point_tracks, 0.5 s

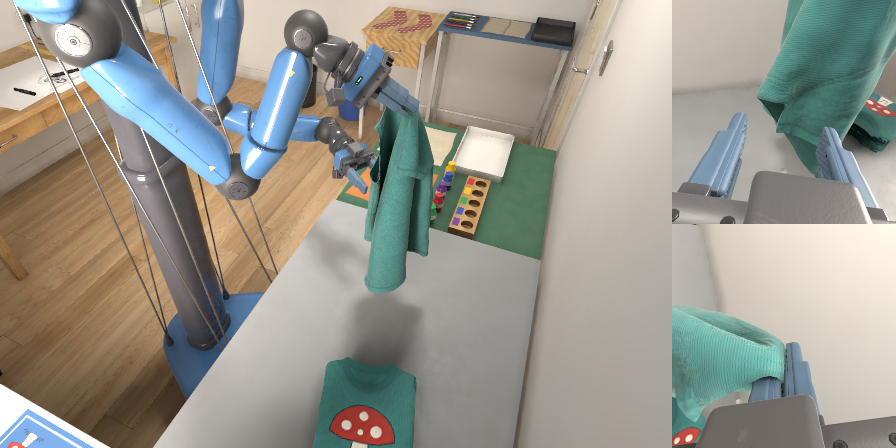R 135 -215 804, 83 49 26, 51 -49 -71, 6. L 99 -107 1135, 55 71 -45, -83 38 -41, 60. Base. Camera 958, 1 -73 -68
0: (354.9, 68.2, 0.774)
1: (404.2, 110.9, 0.814)
2: (413.1, 101.1, 0.795)
10: (347.5, 152.6, 1.189)
11: (360.9, 187.2, 1.118)
12: (385.5, 176.7, 1.151)
base: (0.000, 0.000, 0.000)

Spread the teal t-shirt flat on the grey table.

0: (366.5, 66.6, 0.769)
1: (413.7, 111.9, 0.809)
2: (420.7, 106.3, 0.792)
10: (347.5, 152.5, 1.189)
11: (360.9, 187.1, 1.118)
12: (385.5, 176.7, 1.151)
